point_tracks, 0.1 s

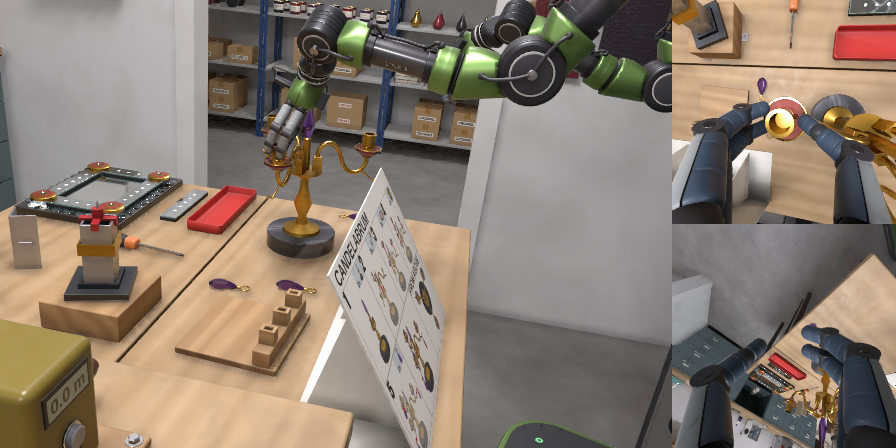R 263 -321 1528, -43 73 53, 40 68 -61, 38, tips 0 -28 146, 12 27 146, -12 27 146. L -106 -144 1194, -45 85 28, 21 -20 96, 30, tips 0 24 146, 12 -24 147, -12 -23 146. Base. Camera 602, 9 -91 -39
0: (470.7, 46.7, 1.465)
1: (437.5, 83.7, 1.546)
2: (449.7, 96.9, 1.511)
3: (0.000, -0.028, 0.146)
4: (0.012, 0.027, 0.146)
5: (-0.012, 0.027, 0.146)
10: (306.3, 89.4, 1.161)
11: (282.5, 146.0, 1.218)
12: (274.7, 148.3, 1.170)
13: (0.000, 0.024, 0.146)
14: (0.012, -0.024, 0.147)
15: (-0.012, -0.023, 0.146)
base: (0.000, 0.000, 0.000)

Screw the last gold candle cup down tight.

0: (470.6, 46.7, 1.466)
1: (437.6, 83.9, 1.546)
2: (449.6, 96.9, 1.511)
3: (0.000, -0.027, 0.146)
10: (300.0, 86.2, 1.181)
11: (275.4, 145.2, 1.218)
12: (281.8, 148.5, 1.172)
14: (0.012, -0.023, 0.147)
15: (-0.012, -0.023, 0.147)
